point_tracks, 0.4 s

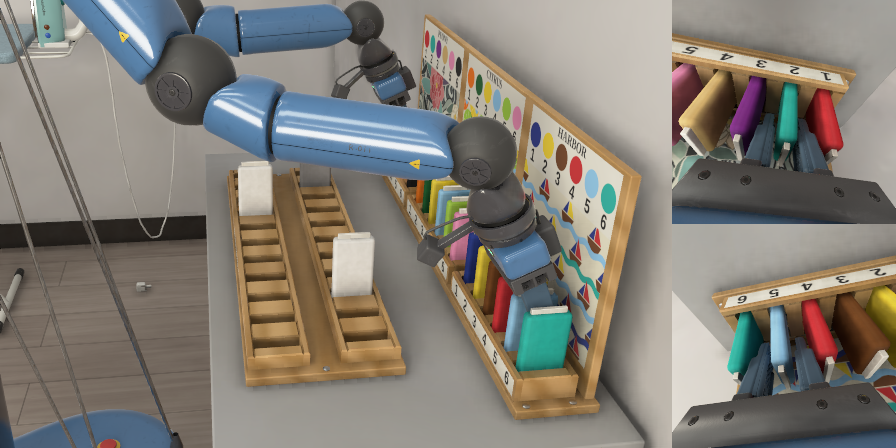R 235 105 910, 39 79 46, -16 -44 88, 30. L 133 -174 1473, 39 79 47, -16 -44 88, 27. Base. Camera 1412, 3 -90 -44
0: (507.6, 231.8, 0.854)
1: (546.1, 325.3, 0.888)
2: (529.6, 302.1, 0.932)
10: (382.8, 74.1, 1.417)
11: (403.0, 126.3, 1.494)
12: (408.9, 134.7, 1.453)
base: (0.000, 0.000, 0.000)

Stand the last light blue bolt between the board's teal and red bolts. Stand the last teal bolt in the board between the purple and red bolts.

0: (495.0, 220.4, 0.845)
1: (533.8, 314.5, 0.880)
2: (518.7, 293.0, 0.922)
10: (374.0, 66.1, 1.408)
11: (394.9, 119.1, 1.484)
12: (400.5, 127.3, 1.443)
